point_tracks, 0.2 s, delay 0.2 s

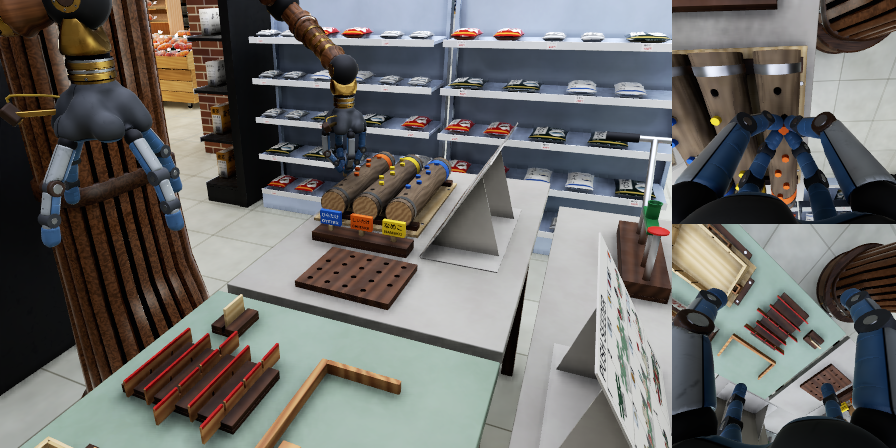R -319 -27 763, 2 91 41, 48 -37 79, 195, tips 0 -110 179, 109 0 179, 0 109 179, -109 0 179. L 27 -173 1556, 2 91 41, -95 14 -27, 10, tips 0 14 178, 15 0 178, 0 -15 178, -15 0 179. Base. Camera 621, -2 -91 -41
0: (102.1, 124.2, 0.714)
1: (51.8, 232.7, 0.677)
2: (172.4, 182.3, 0.848)
3: (0.000, -0.110, 0.179)
4: (0.109, 0.000, 0.179)
5: (0.000, 0.109, 0.179)
6: (-0.109, 0.000, 0.179)
10: (343.3, 126.1, 1.507)
11: (339.2, 166.1, 1.552)
12: (348.7, 165.0, 1.560)
13: (0.000, 0.014, 0.178)
14: (0.015, 0.000, 0.178)
15: (0.000, -0.015, 0.178)
16: (-0.015, 0.000, 0.179)
base: (0.000, 0.000, 0.000)

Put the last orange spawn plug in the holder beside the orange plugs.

0: (102.2, 124.2, 0.713)
1: (52.0, 232.8, 0.677)
2: (172.6, 182.3, 0.848)
10: (343.4, 131.5, 1.514)
11: (340.9, 171.0, 1.560)
12: (347.1, 170.2, 1.566)
13: (0.000, 0.007, 0.175)
14: (0.004, 0.000, 0.172)
15: (0.001, -0.005, 0.173)
16: (-0.003, 0.000, 0.172)
